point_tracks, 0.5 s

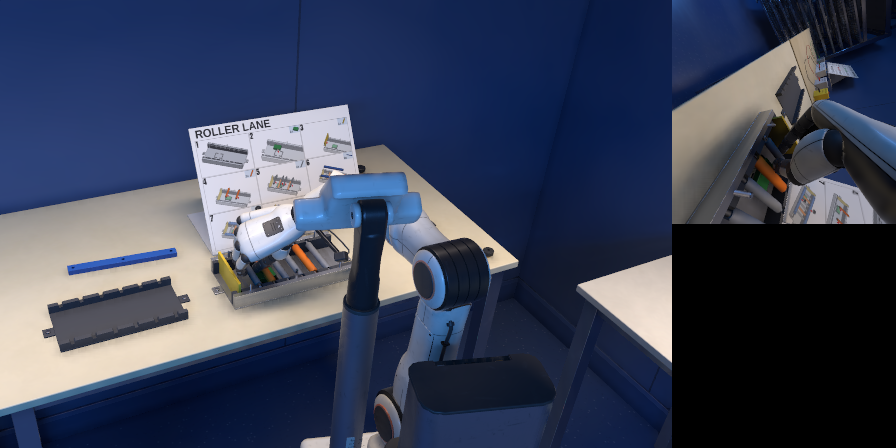R -190 99 1663, -33 46 83, -88 16 -44, 1, tips 21 51 177, 23 83 179, 9 63 93, -14 60 83, -31 58 75. Base. Camera 1054, 7 -83 -55
0: (263.0, 244.2, 1.563)
1: (254.0, 266.6, 1.667)
2: (245.4, 268.3, 1.658)
3: (0.021, 0.051, 0.177)
4: (0.023, 0.083, 0.179)
5: (0.009, 0.063, 0.093)
6: (-0.014, 0.060, 0.083)
7: (-0.031, 0.058, 0.075)
base: (0.000, 0.000, 0.000)

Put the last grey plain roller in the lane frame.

0: (263.1, 244.2, 1.564)
1: (255.5, 266.3, 1.669)
2: (244.0, 268.6, 1.657)
3: (0.021, 0.045, 0.176)
4: (0.022, 0.088, 0.178)
5: (0.009, 0.063, 0.094)
6: (-0.014, 0.059, 0.084)
7: (-0.030, 0.058, 0.076)
